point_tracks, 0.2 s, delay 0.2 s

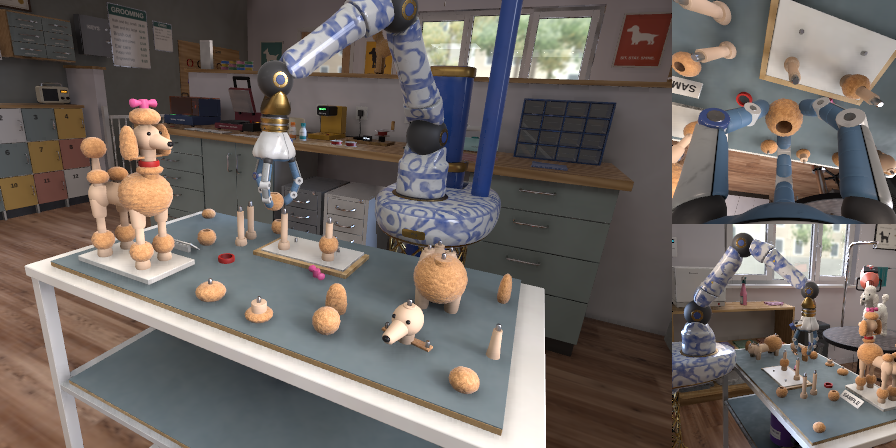R -140 -57 888, -6 95 30, 75 24 -61, 38, tips 0 -27 146, 24 14 146, -23 13 146. Base. Camera 385, 5 -95 -31
0: (273.5, 143.6, 0.852)
1: (264.3, 195.1, 0.906)
2: (281.4, 200.4, 0.870)
3: (0.000, -0.027, 0.146)
4: (0.024, 0.014, 0.146)
5: (-0.023, 0.013, 0.146)
base: (0.000, 0.000, 0.000)

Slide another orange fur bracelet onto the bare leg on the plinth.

0: (284.7, 135.9, 0.878)
1: (277.6, 187.0, 0.928)
2: (290.4, 190.6, 0.901)
3: (0.000, -0.020, 0.143)
4: (0.014, 0.008, 0.142)
5: (-0.013, 0.007, 0.142)
